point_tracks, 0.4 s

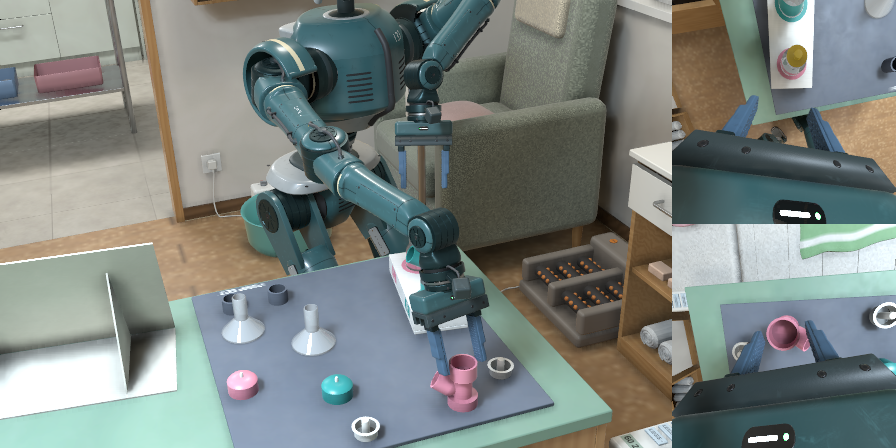R 195 211 1314, 23 96 14, -89 26 -37, 57. L 174 -83 1677, 2 99 14, -99 0 12, 69. Base. Camera 1673, -6 -89 -46
0: (444.5, 285.3, 1.296)
1: (481.2, 351.0, 1.328)
2: (439.6, 367.1, 1.299)
10: (422.7, 120.2, 1.660)
11: (400.6, 181.3, 1.682)
12: (445.6, 180.9, 1.672)
base: (0.000, 0.000, 0.000)

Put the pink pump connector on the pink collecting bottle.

0: (444.7, 288.3, 1.299)
1: (481.3, 353.7, 1.331)
2: (439.8, 369.9, 1.302)
10: (422.7, 120.1, 1.660)
11: (400.5, 181.2, 1.682)
12: (445.6, 180.8, 1.672)
